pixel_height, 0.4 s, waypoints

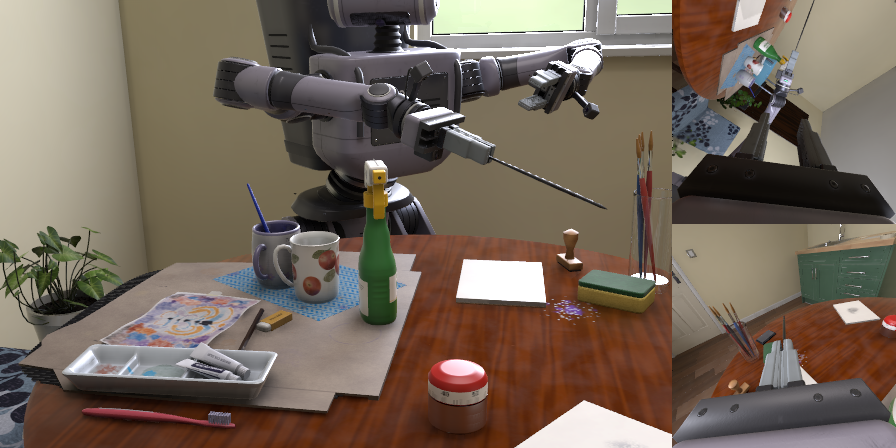R 215 210 1098, 70 28 -66, -69 2 -72, 3. L 383 167 1477, -64 3 -77, 32 -90 -30, 40. Camera 425, -1 28 96, 100 3 0

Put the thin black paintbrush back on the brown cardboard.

R416137225513546510497 L531092258
